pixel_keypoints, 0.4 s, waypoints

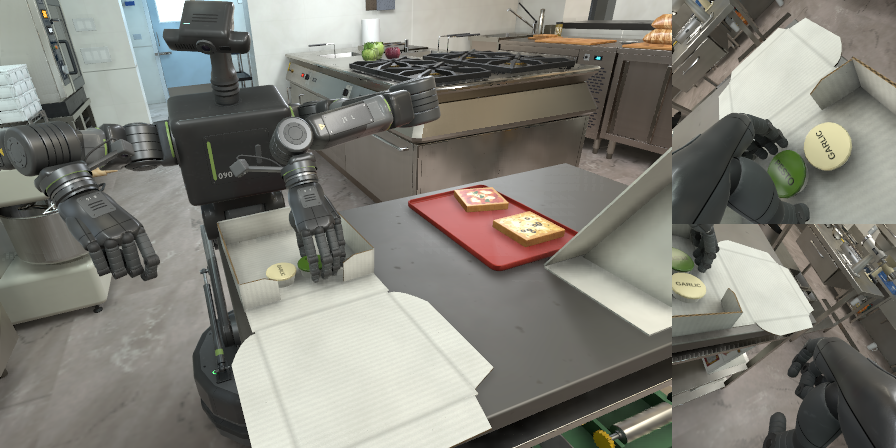R -299 81 625, 9 91 40, 83 15 -53, 27, tips 16 18 106, 16 76 107, 6 44 74, -10 40 66, -22 39 60. L -46 69 758, 6 89 46, -37 -41 84, 68, tips 15 -5 124, 21 -88 126, 4 -88 125, -12 -89 122, -27 -91 108. Base. Camera 1279, -6 -89 -46

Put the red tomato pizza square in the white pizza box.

R276467500290573502309585498t500500500i500500500m500500501r500500500l500500500 L491396490486475506506514472t500518498i500483498m500482500r500483500l499486494 B500500500
